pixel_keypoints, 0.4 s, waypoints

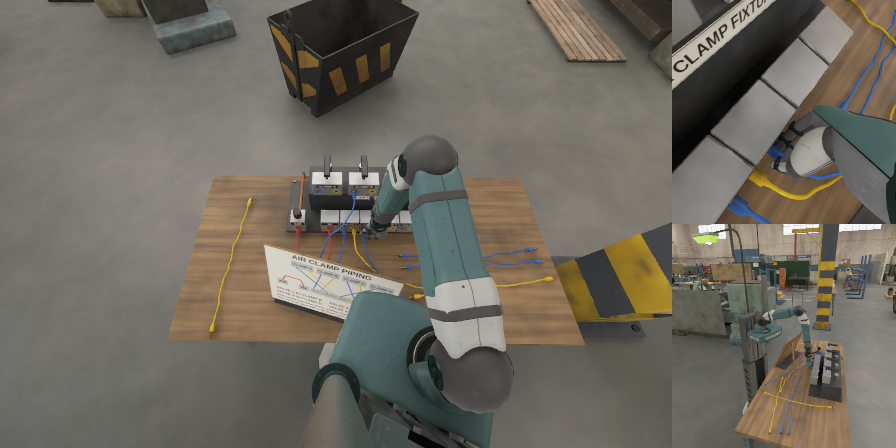R 118 37 1026, -61 27 75, 79 29 54, 8, tips 13 35 124, 22 60 126, 3 56 127. Base. Head 23 63. Camera 1811, 0 -45 -89

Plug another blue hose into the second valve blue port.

R550500500523510495532514505t502490500i500508500m501512498 B500500500
